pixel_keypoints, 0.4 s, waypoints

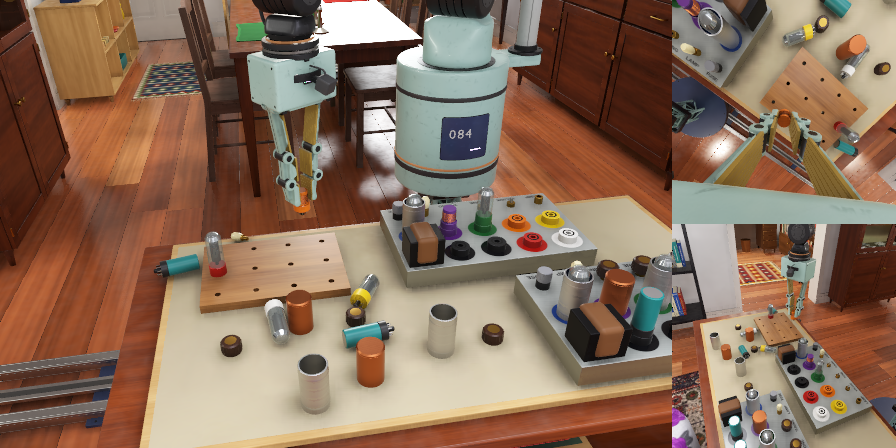R -63 -63 1022, 3 86 51, -77 35 -54, 22. Base. Camera 617, -3 -86 -52

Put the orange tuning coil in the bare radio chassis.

R553306475559402475546411478 B500500500
